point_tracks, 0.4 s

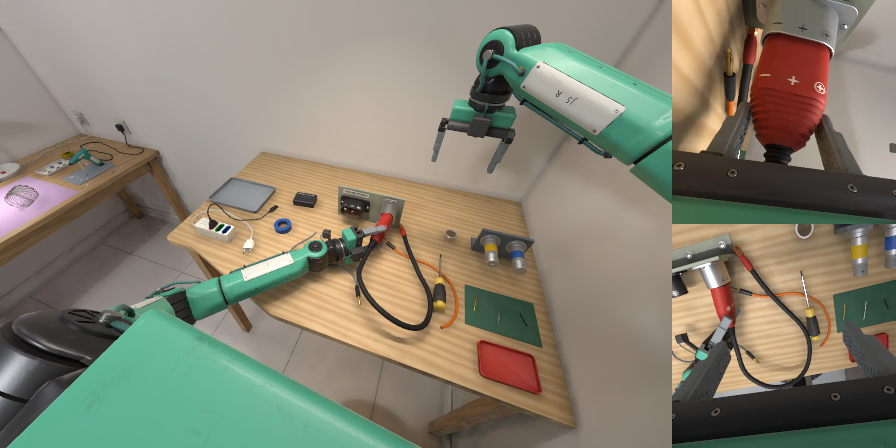R 289 -144 567, 0 70 71, 92 28 -28, 110. L 135 42 770, 92 -24 30, 2 -74 -67, 62. Camera 651, 0 -70 -71
0: (483.8, 105.4, 0.482)
1: (432.3, 154.2, 0.585)
2: (492.7, 166.3, 0.548)
10: (343.1, 246.9, 0.734)
11: (380.5, 226.8, 0.742)
12: (376.7, 245.4, 0.798)

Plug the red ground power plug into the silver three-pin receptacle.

0: (483.8, 105.4, 0.481)
1: (432.2, 154.2, 0.585)
2: (492.6, 166.3, 0.548)
10: (347.5, 247.3, 0.733)
11: (382.9, 226.6, 0.750)
12: (379.8, 242.7, 0.797)
